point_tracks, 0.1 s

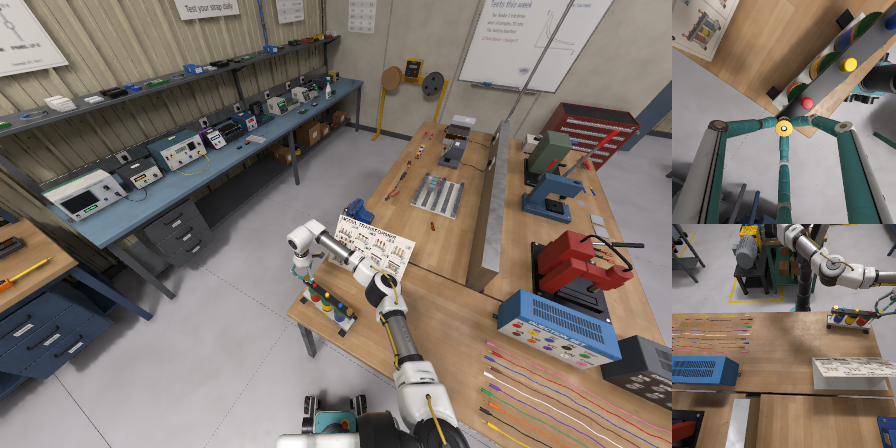R -140 256 1072, 0 68 73, -40 67 -62, 22, tips 0 -18 198, 15 9 198, -15 9 198. Base. Camera 1136, 0 -68 -73
0: (303.1, 262.7, 0.985)
1: (307.8, 273.0, 1.086)
2: (303.6, 280.2, 1.059)
3: (0.000, -0.018, 0.198)
4: (0.015, 0.009, 0.198)
5: (-0.015, 0.009, 0.198)
base: (0.000, 0.000, 0.000)

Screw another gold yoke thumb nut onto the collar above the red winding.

0: (303.1, 262.6, 0.985)
1: (308.4, 275.3, 1.077)
2: (303.1, 277.7, 1.068)
3: (0.000, -0.011, 0.196)
4: (0.002, 0.005, 0.194)
5: (-0.002, 0.000, 0.194)
